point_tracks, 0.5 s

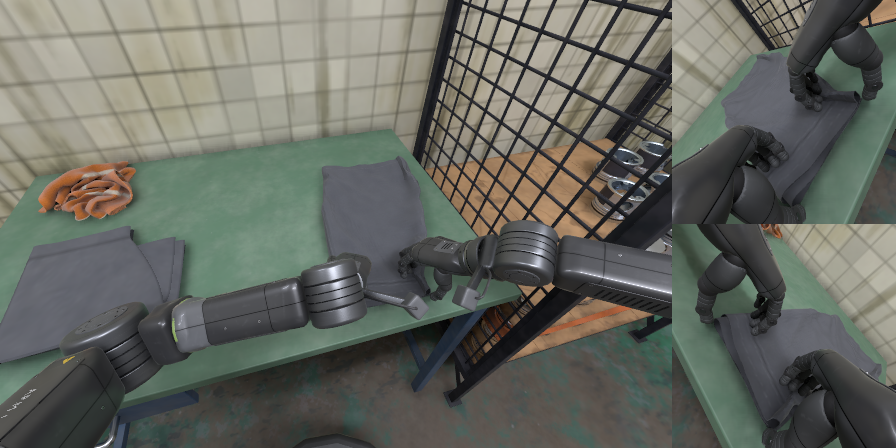R 167 118 584, -3 67 74, -67 -56 48, 55, tips 15 12 124, 21 81 125, 4 82 125, -12 82 121, -28 84 109. L 37 138 565, 0 66 75, -23 73 -65, 55, tips 15 -12 124, 21 -82 125, 4 -81 126, -13 -82 121, -28 -84 109. Base. Head -9 43. Camera 1354, 1 -69 -73
0: (436.4, 245.4, 0.495)
1: (434.6, 294.9, 0.566)
2: (404.2, 270.1, 0.602)
3: (0.015, 0.012, 0.124)
4: (0.021, 0.081, 0.125)
5: (0.004, 0.082, 0.125)
6: (-0.012, 0.082, 0.121)
7: (-0.028, 0.084, 0.109)
10: (357.7, 259.1, 0.475)
11: (350.4, 312.8, 0.541)
12: (357.8, 278.3, 0.589)
13: (0.015, -0.012, 0.124)
14: (0.021, -0.082, 0.125)
15: (0.004, -0.081, 0.126)
16: (-0.013, -0.082, 0.121)
17: (-0.028, -0.084, 0.109)
base: (0.000, 0.000, 0.000)
head: (-0.149, 0.749)

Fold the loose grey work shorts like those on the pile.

0: (436.1, 248.5, 0.498)
1: (433.5, 296.9, 0.571)
2: (403.5, 271.9, 0.606)
3: (0.015, 0.011, 0.124)
10: (357.6, 262.6, 0.479)
11: (350.6, 315.0, 0.546)
12: (357.9, 280.2, 0.594)
15: (0.004, -0.082, 0.126)
16: (-0.013, -0.083, 0.121)
17: (-0.027, -0.085, 0.109)
head: (-0.146, 0.749)
